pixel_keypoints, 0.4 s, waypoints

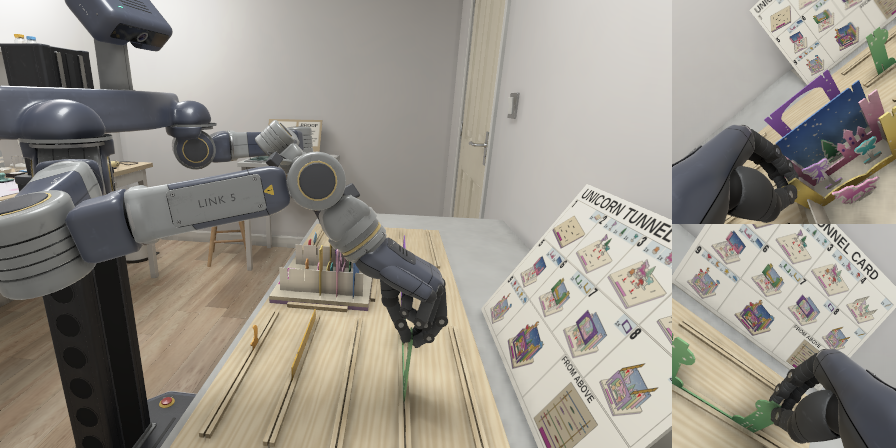R 99 144 526, 5 96 28, 99 0 -15, 0, tips 15 41 124, 24 54 126, 6 54 125, -10 42 56, -22 41 51. L -11 6 921, 10 96 25, -98 5 20, 0, tips 15 -40 124, 23 -53 125, 7 -52 125, -10 -43 56, -22 -42 51. Base. Camera 1197, 1 -96 -29

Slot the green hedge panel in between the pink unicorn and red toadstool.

R575502486t501511496i498493497m500496498r500500501l500500500 L489426500489503501500502499t500501500i500499500m500499500r500500500l500500500
